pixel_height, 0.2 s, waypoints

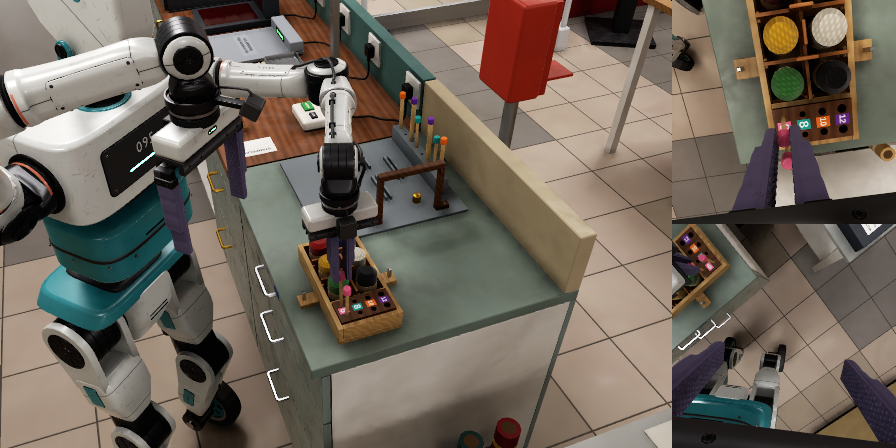R -183 602 735, 0 100 0, -45 0 -89, 128. L 4 883 902, 1 100 0, 94 -1 34, 14. Base. Camera 1024, 0 64 76, 100 1 0

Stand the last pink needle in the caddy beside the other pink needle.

R211215422 L340276131500500500486 B500500500
